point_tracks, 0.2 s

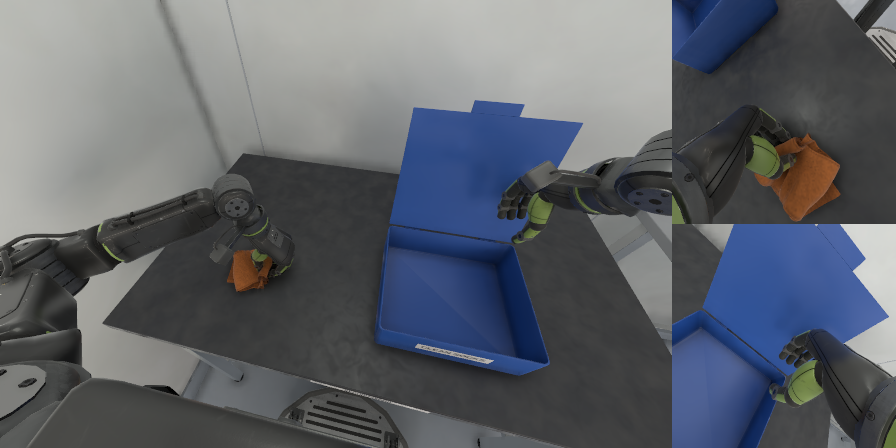R 317 1 451, 1 66 75, 10 -75 66, 42, tips 15 18 124, 21 75 125, 4 75 125, -13 76 122, -28 77 109. L -161 110 596, -39 58 72, -92 -32 -24, 8, tips 16 -29 124, 22 -51 125, 4 -52 124, -13 -50 122, -28 -51 109. Base. Head 11 49. Camera 1342, 0 -66 -75
0: (554.9, 169.0, 0.360)
1: (517.8, 237.3, 0.430)
2: (505.2, 211.5, 0.471)
3: (0.015, 0.018, 0.124)
4: (0.021, 0.075, 0.125)
5: (0.004, 0.075, 0.125)
6: (-0.013, 0.076, 0.122)
7: (-0.028, 0.077, 0.109)
10: (279.0, 242.9, 0.510)
11: (261.9, 267.4, 0.593)
12: (273.3, 270.7, 0.600)
13: (0.016, -0.029, 0.124)
14: (0.022, -0.051, 0.125)
15: (0.004, -0.052, 0.124)
16: (-0.013, -0.050, 0.122)
17: (-0.028, -0.051, 0.109)
base: (0.000, 0.000, 0.000)
head: (0.201, 0.852)

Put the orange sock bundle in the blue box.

0: (554.7, 169.0, 0.361)
1: (517.6, 237.3, 0.430)
2: (505.1, 211.4, 0.471)
10: (277.2, 237.8, 0.497)
11: (261.6, 264.2, 0.581)
12: (270.0, 266.6, 0.585)
13: (0.018, -0.057, 0.114)
14: (0.019, -0.036, 0.118)
15: (0.004, -0.045, 0.121)
16: (-0.013, -0.048, 0.122)
17: (-0.028, -0.049, 0.109)
head: (0.199, 0.851)
